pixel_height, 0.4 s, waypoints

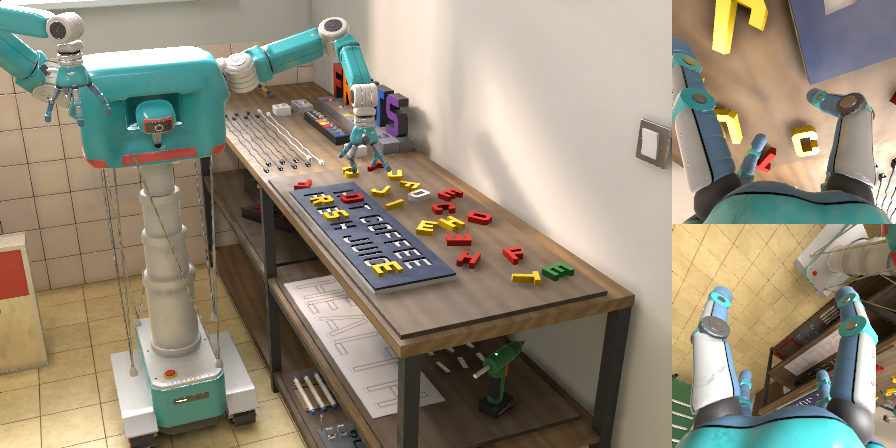R -652 521 1903, 0 100 0, 94 0 35, 126, tips 0 -73 123, 72 0 123, 0 72 123, -72 0 123. L 72 776 2211, 0 100 -1, -70 -1 -71, 67, tips 0 40 123, 97 0 108, 0 -40 123, -96 0 109. Base. Camera 844, -1 40 92, 100 2 0

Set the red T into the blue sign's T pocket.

R078114323 L373156059500481500499t500500500i500500500m500500500r500500500
